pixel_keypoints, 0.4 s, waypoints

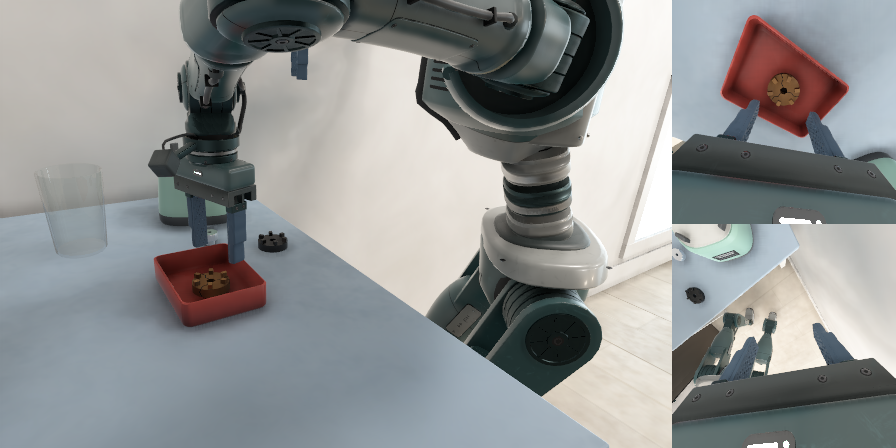R -77 -314 962, -5 93 37, -21 -37 91, 77. L -163 29 640, -4 93 36, -79 -25 56, 67. Base. Camera 330, 4 -93 -37

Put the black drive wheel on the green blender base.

R463178500 L436375700418474683458493691 B500500500
